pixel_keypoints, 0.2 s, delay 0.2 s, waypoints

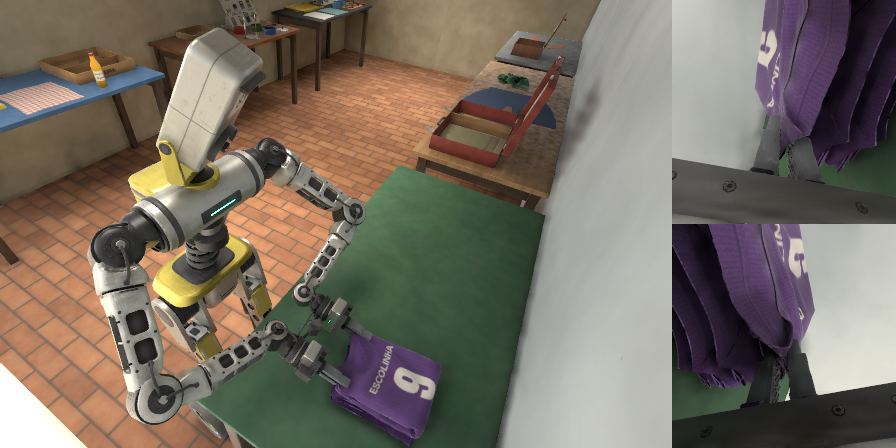R 19 391 863, 84 53 -11, 30 -62 -73, 10. L 83 309 960, 84 54 -11, -30 61 73, 9. Base. Camera 1752, 5 -74 -67

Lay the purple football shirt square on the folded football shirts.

R467691493504736497509729490 L492627495526668498531660491 B499500500
